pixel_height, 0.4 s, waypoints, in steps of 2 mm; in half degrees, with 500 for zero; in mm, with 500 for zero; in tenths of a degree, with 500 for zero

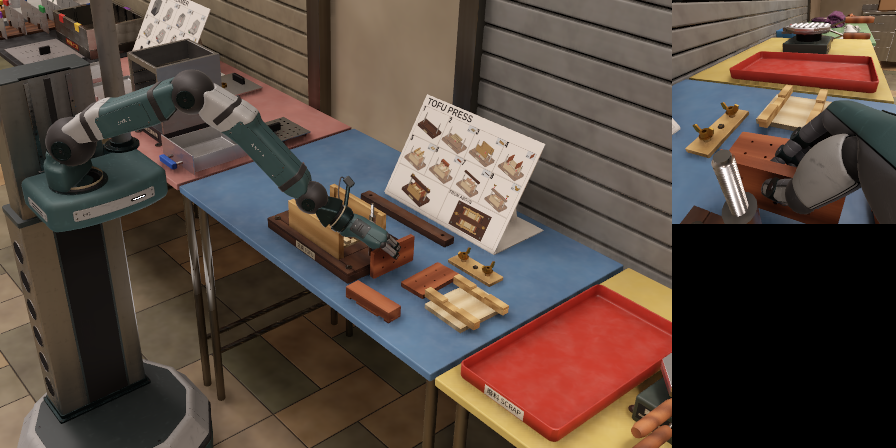R 128 1069 1697, 54 73 42, 62 -1 -79, 7, tips 15 35 124, 21 57 125, 4 57 125. Base. Camera 1965, 0 51 86, 100 1 0

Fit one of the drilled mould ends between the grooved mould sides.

R385192521500499500493t501512497i499492498m500495498 B500500500
